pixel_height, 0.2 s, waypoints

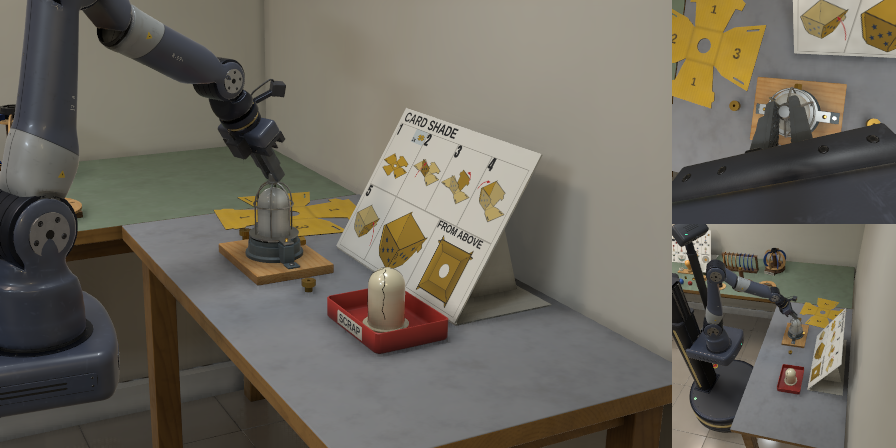R -112 457 1742, 37 83 41, 74 1 -67, 15. Camera 632, 0 30 95, 100 0 0

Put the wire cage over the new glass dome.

R272173172500500500494
